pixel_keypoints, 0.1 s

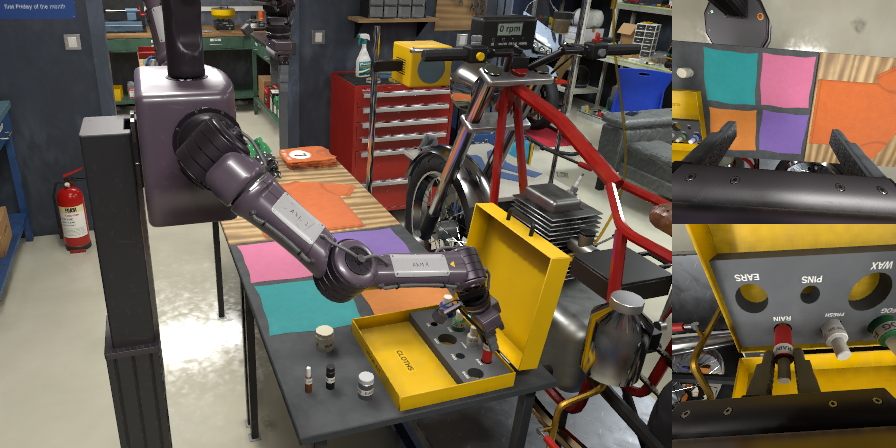R 354 272 1367, 37 77 52, -35 -40 84, 22. L -157 -387 1633, -3 91 42, -30 -41 86, 110. Base. Camera 897, 2 -91 -42

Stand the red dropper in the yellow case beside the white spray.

R639623502655684505646670500 L442222500 B500500500
